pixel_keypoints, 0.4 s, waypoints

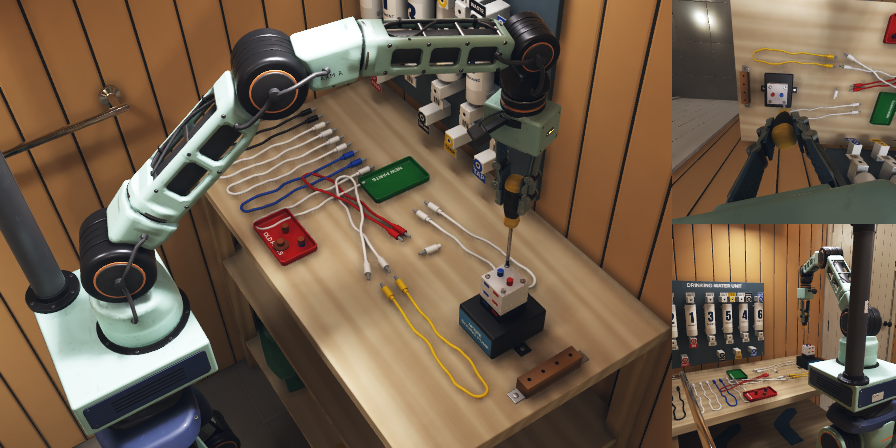R 283 -45 1264, 9 70 71, -74 -42 52, 28. Base. Camera 2037, -9 -71 -70

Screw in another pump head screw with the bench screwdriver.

R681371502676465506676452498 B500500500
